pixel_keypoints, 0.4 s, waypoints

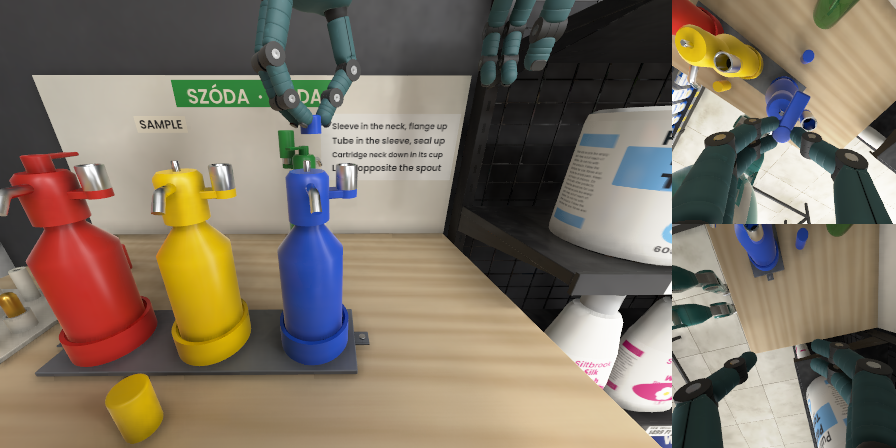R 190 -170 253, -1 93 37, 17 -36 92, 59, tips 0 -39 145, 12 38 147, -12 37 147. L -25 -117 249, -1 93 37, 82 -20 53, 11, tips 0 15 145, 12 -13 146, -12 -14 146. Base. Camera 302, 0 -93 -37

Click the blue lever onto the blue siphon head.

R718087500701240491660271507t500500500i500499500m500500500 L467129522481342506464342531t500485493i500512496m500512496 B500500500
